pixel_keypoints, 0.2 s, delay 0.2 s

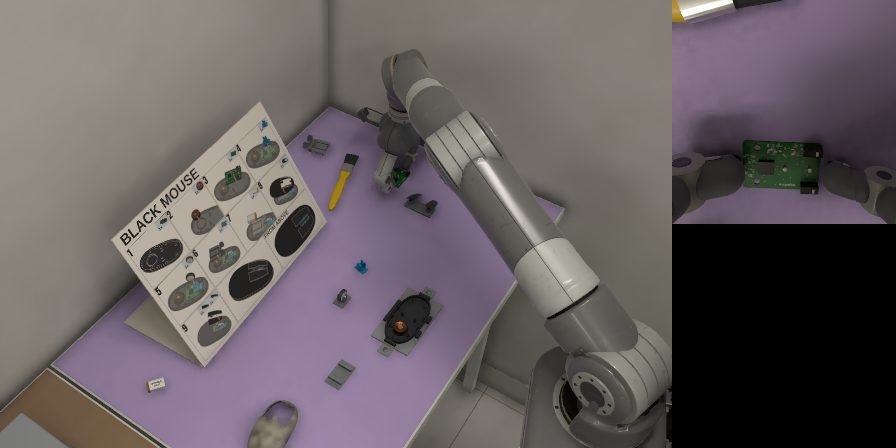R 139 -109 1746, 0 67 74, 55 -62 56, 49, tips 0 -38 159, 30 121 160, 0 35 161, -30 122 160. Base. Camera 1220, 0 -68 -74

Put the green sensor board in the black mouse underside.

R564368502552443501569414503t500500500i500503497m500501499r500505495
